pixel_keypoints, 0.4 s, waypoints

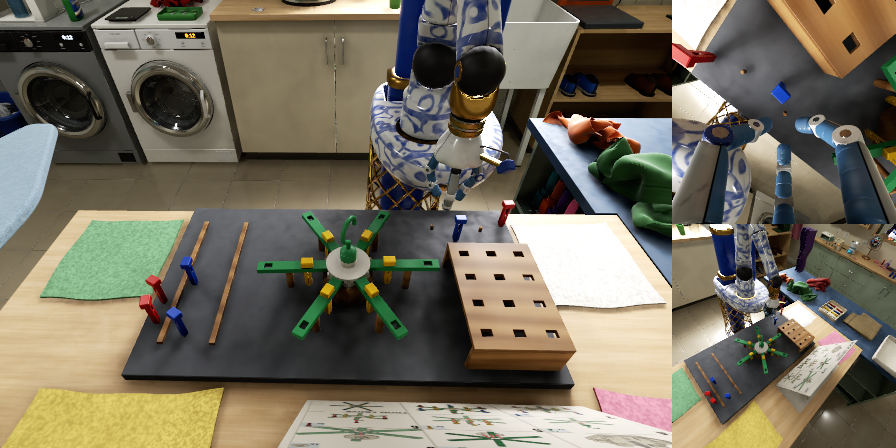R 226 -56 771, 1 73 69, -97 17 -17, 32, tips 0 -24 147, 20 12 146, -21 12 147. Base. Camera 614, -1 -73 -69

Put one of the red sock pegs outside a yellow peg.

R695376528689450522661453529i500500500m500500500 B500500500
